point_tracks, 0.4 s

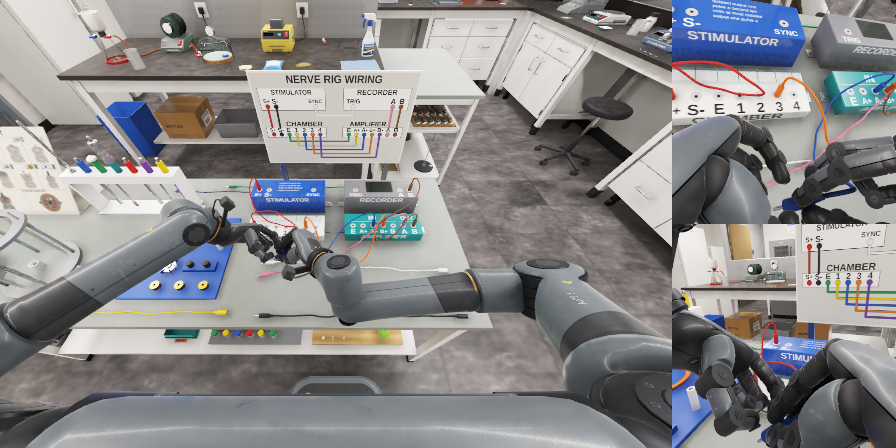R -136 74 590, -67 37 64, -4 -88 47, 0, tips 17 37 123, 24 53 124, 6 54 124, -13 42 57. L -158 78 605, 69 69 21, -3 32 -95, 13, tips 18 -24 108, 25 -64 109, 6 -44 75, -13 -40 67. Base. Head 0 52. Camera 663, 0 -62 -79
0: (309.9, 236.0, 0.513)
1: (281.2, 255.8, 0.585)
2: (281.7, 248.3, 0.595)
3: (0.017, 0.037, 0.123)
4: (0.024, 0.053, 0.124)
5: (0.006, 0.054, 0.124)
6: (-0.013, 0.042, 0.057)
10: (238.3, 221.0, 0.579)
11: (272.6, 255.7, 0.589)
12: (276.1, 250.1, 0.621)
13: (0.018, -0.024, 0.108)
14: (0.025, -0.064, 0.109)
15: (0.006, -0.044, 0.075)
16: (-0.013, -0.040, 0.067)
base: (0.000, 0.000, 0.000)
head: (0.000, 0.907)

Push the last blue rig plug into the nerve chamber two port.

0: (309.8, 236.1, 0.513)
1: (281.1, 255.8, 0.586)
2: (281.7, 248.4, 0.595)
3: (0.020, 0.064, 0.110)
4: (0.023, 0.038, 0.117)
5: (0.006, 0.040, 0.117)
6: (-0.013, 0.041, 0.057)
10: (228.7, 212.9, 0.573)
11: (263.8, 247.8, 0.585)
12: (267.3, 243.1, 0.613)
13: (0.017, -0.028, 0.108)
14: (0.026, -0.064, 0.109)
